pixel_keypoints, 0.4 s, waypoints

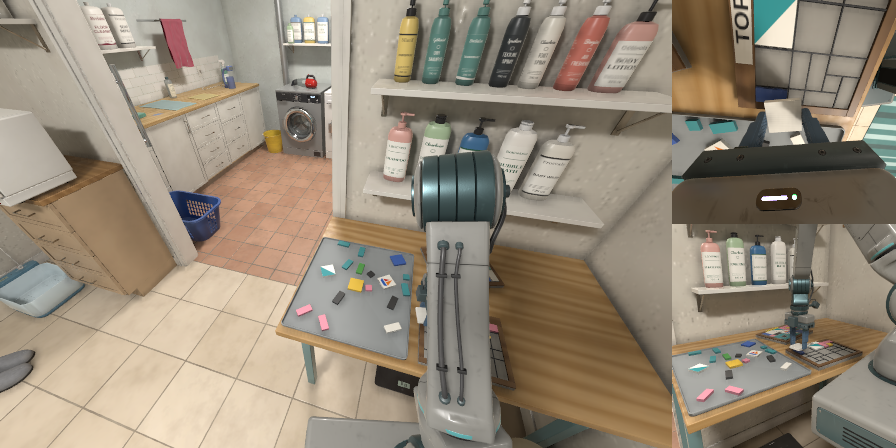R 271 270 763, -1 78 63, -10 62 -77, 49. Base. Camera 749, 0 -78 -62

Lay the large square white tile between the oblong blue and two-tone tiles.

R616597518604621510605646522 B500500500
